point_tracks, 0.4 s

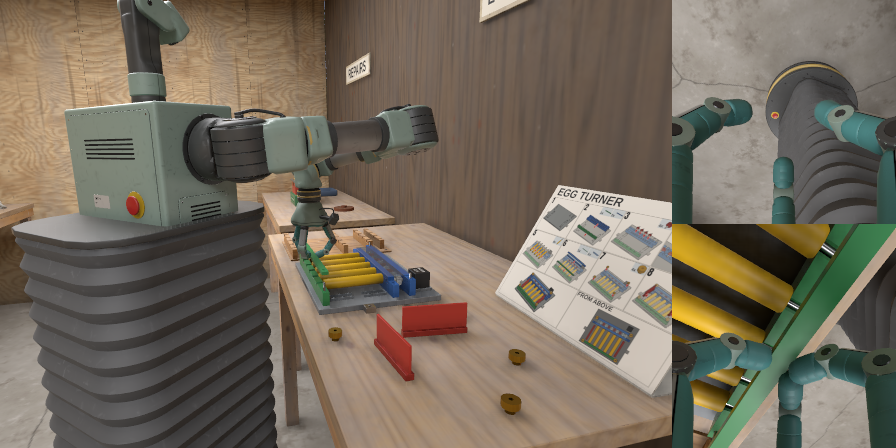R -64 89 1072, 2 98 20, -97 7 -23, 11, tips 0 -18 132, 6 9 128, -6 9 129. L -443 -31 1271, 2 98 21, 94 -9 33, 54, tips 0 35 147, 31 -18 147, -31 -18 147. Base. Camera 387, -2 -98 -21
0: (308.7, 211.6, 1.048)
1: (316.1, 256.8, 1.076)
2: (304.3, 257.9, 1.069)
3: (0.000, -0.018, 0.132)
4: (0.006, 0.009, 0.128)
5: (-0.006, 0.009, 0.129)
10: (186.6, 173.6, 1.246)
11: (203.0, 211.9, 1.283)
12: (177.4, 213.9, 1.259)
13: (0.000, 0.035, 0.147)
14: (0.031, -0.018, 0.147)
15: (-0.031, -0.018, 0.147)
base: (0.000, 0.000, 0.000)

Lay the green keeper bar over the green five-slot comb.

0: (308.2, 213.1, 1.047)
1: (313.4, 258.4, 1.074)
2: (305.8, 259.1, 1.069)
3: (0.000, -0.001, 0.120)
4: (-0.005, -0.003, 0.116)
5: (0.006, -0.003, 0.116)
14: (0.030, -0.018, 0.146)
15: (-0.030, -0.018, 0.147)
